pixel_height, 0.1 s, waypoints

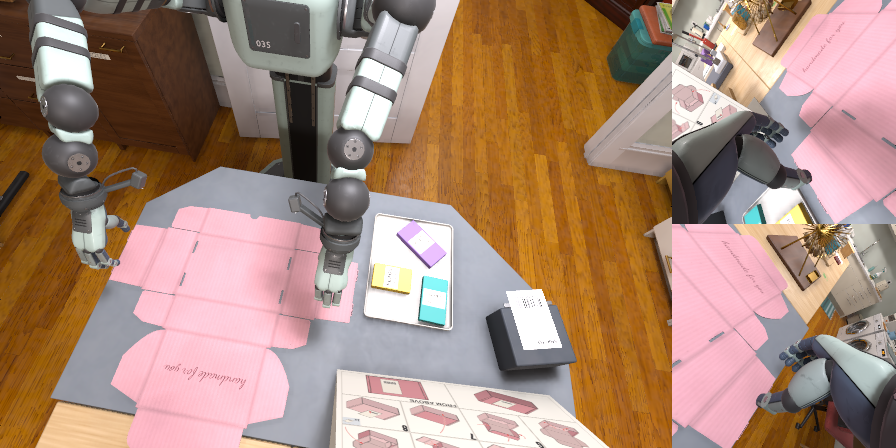R -390 653 292, 2 98 17, -16 17 -97, 55, tips 13 6 104, 18 73 105, 3 73 105, -10 73 102. L 14 647 228, 2 98 18, 16 -18 97, 55, tips 13 -6 104, 18 -73 105, 3 -73 105, -10 -73 102. Base. Camera 765, 4 88 47, 100 -5 0

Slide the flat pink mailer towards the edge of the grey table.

R119257089501498499502t500498500i500502500m500501500r500501500 L323292096500499499502t500502500i500498500m500499500r500499500 B500500500
